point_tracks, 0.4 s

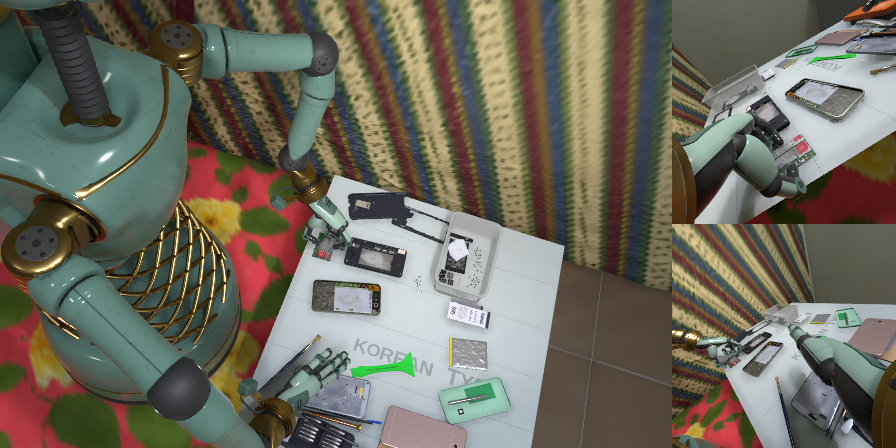R -71 223 1097, -26 -48 84, 96 -6 26, 25, tips 46 87 62, 22 121 81, 4 129 85. L -22 45 1314, -18 75 63, -95 -29 7, 20, tips 14 -16 91, 14 -61 91, 5 -38 53. Camera 1147, 7 -52 -85
0: (309.1, 407.5, 0.996)
1: (279.5, 357.8, 1.091)
2: (305.9, 354.7, 1.103)
3: (0.046, 0.087, 0.062)
4: (0.022, 0.121, 0.081)
5: (0.004, 0.129, 0.085)
10: (334.9, 199.2, 1.238)
11: (314.4, 242.7, 1.315)
12: (333.6, 248.6, 1.312)
13: (0.014, -0.016, 0.091)
14: (0.014, -0.061, 0.091)
15: (0.005, -0.038, 0.053)

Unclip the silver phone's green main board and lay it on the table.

0: (309.3, 407.8, 0.997)
1: (279.7, 358.2, 1.092)
2: (306.1, 355.1, 1.104)
3: (0.047, 0.087, 0.063)
4: (0.022, 0.121, 0.082)
10: (334.8, 199.8, 1.239)
11: (313.9, 243.1, 1.316)
12: (333.7, 249.2, 1.313)
13: (0.014, -0.014, 0.091)
14: (0.014, -0.063, 0.091)
